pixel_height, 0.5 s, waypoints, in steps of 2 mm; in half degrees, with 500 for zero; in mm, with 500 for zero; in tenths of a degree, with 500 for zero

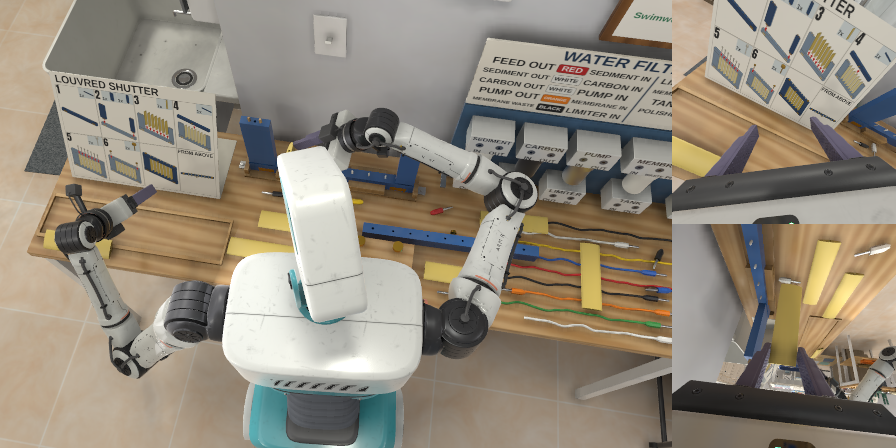R -89 1091 682, -71 68 16, -22 0 -97, 49. L -492 1193 619, 11 71 70, 87 -41 28, 96. Base. Camera 2106, 0 91 42, 100 0 0

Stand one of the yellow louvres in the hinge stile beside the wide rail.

R283129504503491519489 L133199457501500500500 B500500500
